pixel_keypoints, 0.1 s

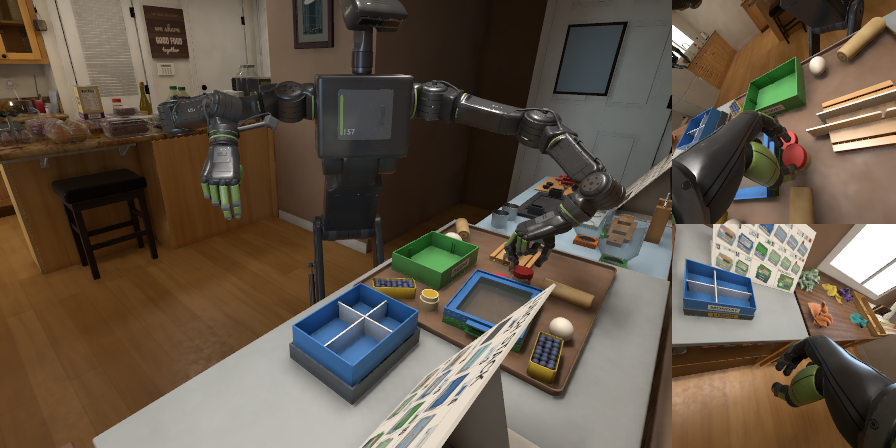R -220 -30 796, -2 88 47, 12 46 -88, 17, tips 15 31 125, 24 63 125, 6 63 125, -10 41 66, -21 39 60. L 469 88 900, 1 91 40, 93 14 -34, 34, tips 15 -22 124, 24 -71 125, 6 -72 126, -10 -41 65, -22 -40 58. Base. Camera 512, 0 -92 -40

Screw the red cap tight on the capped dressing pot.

R392399500t500500500m500500499r500500500l500500500 L699486500699554507679551494t500497500i500502500m500502499r500500501l501500501 B500500500
